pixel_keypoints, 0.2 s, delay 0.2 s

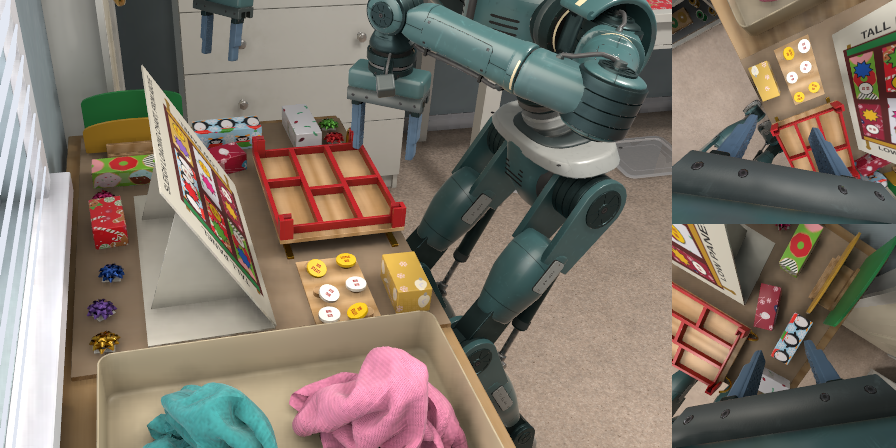R -227 -339 1526, -13 90 41, -85 -32 43, 55. L 73 -119 1172, -4 83 56, -93 -23 28, 72. Base. Camera 817, 4 -82 -56

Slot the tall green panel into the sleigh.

R341157517330251512321237517 L597317433557435421621430454 B500500500
